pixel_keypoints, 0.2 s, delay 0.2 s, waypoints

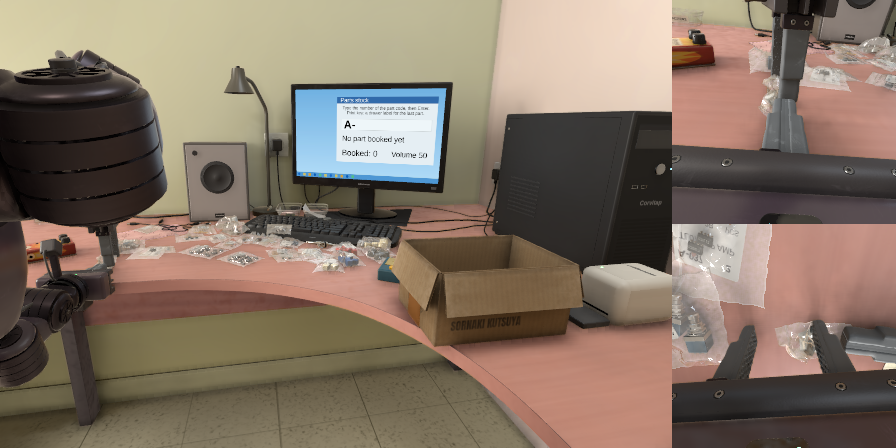R -514 74 855, -1 96 27, 35 26 -90, 53. L -500 97 792, -17 -19 97, 99 -3 16, 0. Camera 321, 1 -96 -26

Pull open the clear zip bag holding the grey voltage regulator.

R268471501279539501273555501 L235597501270566501260567501
